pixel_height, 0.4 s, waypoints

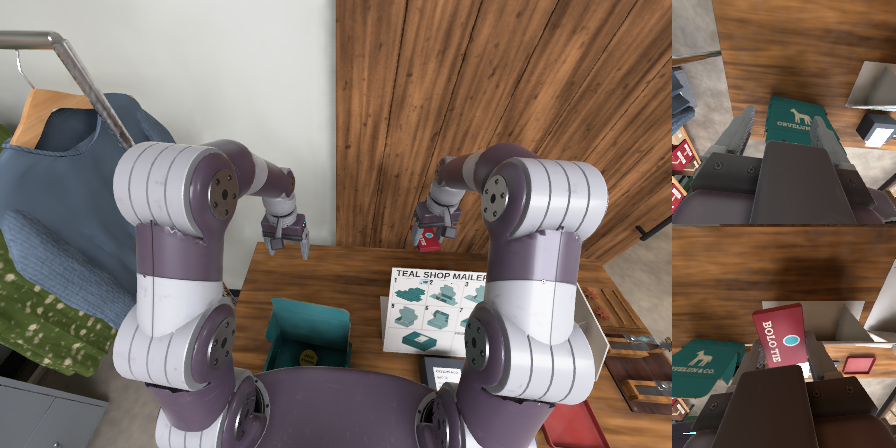R 249 556 447, 1 100 2, 99 -1 12, 57. L -125 563 408, -1 100 -5, 99 0 -16, 80. Base. Camera 904, 0 74 67, 100 0 0

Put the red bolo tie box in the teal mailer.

R421270349499522501490 L288250341500500500500 B500500500
